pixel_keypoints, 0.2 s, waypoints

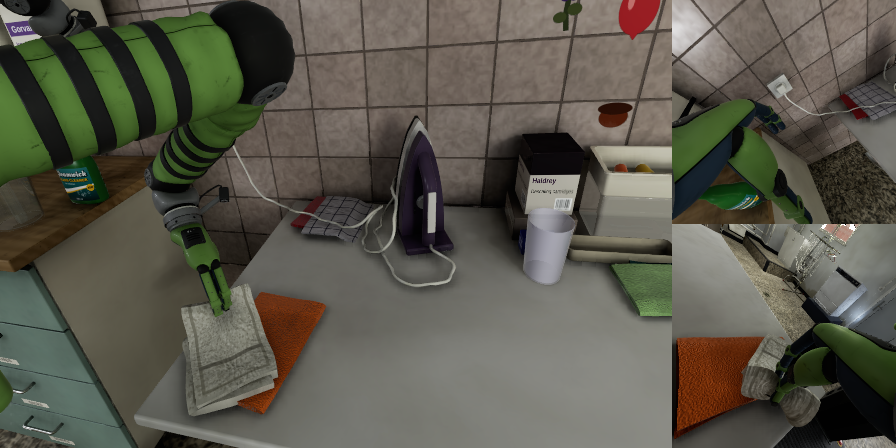R -211 146 742, 15 91 39, 42 30 -86, 11, tips 14 21 147, 23 46 144, 6 48 144. L -433 -231 841, 10 86 49, -26 50 -82, 118, tips 15 27 141, 23 -110 144, 6 -110 144. Camera 1290, -10 -86 -49

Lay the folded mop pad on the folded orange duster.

R383522518398605510398613521t501504500i499496499m500498499 L269239500
